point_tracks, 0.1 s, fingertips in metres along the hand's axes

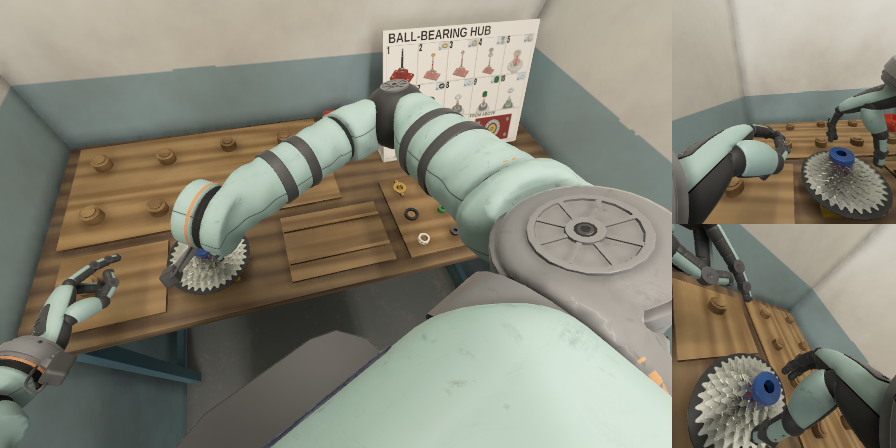R -230 29 512, -7 51 86, -70 -63 32, 70, tips 13 -2 104, 17 80 105, 3 81 105. L -317 100 441, 43 -6 90, 60 77 -23, 0, tips 27 -66 80, 24 -92 102, 4 -34 54. Base. Camera 578, 5 -54 -84
0: (177.5, 199.7, 0.409)
1: (219.1, 256.5, 0.498)
2: (190.2, 223.0, 0.526)
3 thumb: (0.013, -0.002, 0.104)
4 index: (0.017, 0.080, 0.105)
5 middle: (0.003, 0.081, 0.105)
10: (12.1, 316.7, 0.333)
11: (128.2, 294.6, 0.438)
12: (122.5, 283.8, 0.443)
13 thumb: (0.027, -0.066, 0.080)
14 index: (0.024, -0.092, 0.102)
15 middle: (0.004, -0.034, 0.054)
base: (0.000, 0.000, 0.000)

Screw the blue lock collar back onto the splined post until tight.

0: (208.7, 197.3, 0.409)
1: (249.1, 252.5, 0.499)
2: (211.7, 225.4, 0.523)
4 index: (0.018, 0.081, 0.105)
10: (12.9, 316.5, 0.333)
11: (128.7, 294.4, 0.438)
12: (123.1, 283.6, 0.443)
14 index: (0.024, -0.091, 0.102)
